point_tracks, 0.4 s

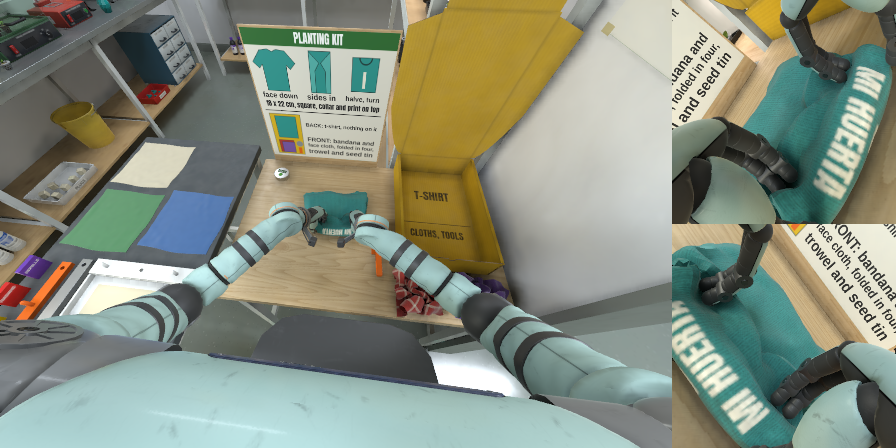R 61 16 766, 0 47 88, -14 -88 46, 33, tips 13 17 104, 18 62 105, 4 62 105. L -58 4 774, 5 47 88, -53 76 -38, 33, tips 13 -16 105, 18 -62 105, 4 -61 105. Base. Head 7 55. Camera 1465, 0 -54 -84
0: (356.6, 209.2, 0.660)
1: (354.9, 235.0, 0.754)
2: (352.0, 221.1, 0.779)
3: (0.013, 0.017, 0.104)
4: (0.018, 0.062, 0.105)
5: (0.004, 0.062, 0.105)
10: (313.0, 205.0, 0.668)
11: (313.4, 230.4, 0.764)
12: (322.0, 218.4, 0.784)
13: (0.013, -0.016, 0.105)
14: (0.018, -0.062, 0.105)
15: (0.004, -0.061, 0.105)
base: (0.000, 0.000, 0.000)
head: (0.116, 0.968)

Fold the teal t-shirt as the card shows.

0: (357.6, 205.9, 0.643)
1: (355.7, 232.8, 0.737)
2: (352.8, 218.5, 0.761)
4: (0.018, 0.063, 0.105)
10: (311.3, 201.3, 0.650)
11: (312.3, 227.7, 0.746)
12: (320.8, 215.6, 0.766)
13: (0.013, -0.017, 0.105)
15: (0.004, -0.062, 0.105)
